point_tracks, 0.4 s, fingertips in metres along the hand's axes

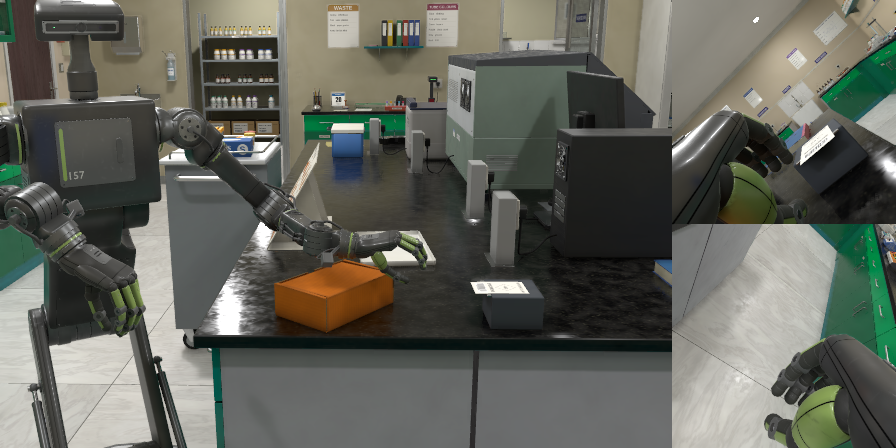R -353 160 1144, 2 97 25, 100 0 -7, 17, tips 15 31 124, 21 62 125, 4 63 125, -13 63 121, -27 66 109. L 171 105 1581, 72 68 15, -68 66 32, 36, tips 15 -21 124, 21 -72 125, 4 -73 125, -12 -73 122, -27 -75 109. Base. Camera 600, -1 -97 -25
0: (108.0, 251.3, 1.114)
1: (104.3, 322.6, 1.145)
2: (126.7, 322.8, 1.143)
3 thumb: (0.015, 0.031, 0.124)
4 index: (0.021, 0.062, 0.125)
5 middle: (0.004, 0.063, 0.125)
6 ring: (-0.013, 0.063, 0.121)
7 little: (-0.027, 0.066, 0.109)
10: (373.4, 234.0, 1.563)
11: (403.0, 278.3, 1.590)
12: (421.0, 262.3, 1.572)
13 thumb: (0.015, -0.021, 0.124)
14 index: (0.021, -0.072, 0.125)
15 middle: (0.004, -0.073, 0.125)
16 ring: (-0.012, -0.073, 0.122)
17 little: (-0.027, -0.075, 0.109)
base: (0.000, 0.000, 0.000)

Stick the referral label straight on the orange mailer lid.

0: (108.1, 251.5, 1.114)
1: (104.3, 322.8, 1.145)
2: (126.9, 323.0, 1.143)
3 thumb: (0.015, 0.030, 0.124)
7 little: (-0.027, 0.065, 0.109)
10: (401.3, 244.6, 1.548)
11: (430.6, 289.1, 1.575)
12: (449.2, 273.1, 1.557)
14 index: (0.021, -0.073, 0.125)
15 middle: (0.004, -0.072, 0.125)
17 little: (-0.027, -0.076, 0.109)
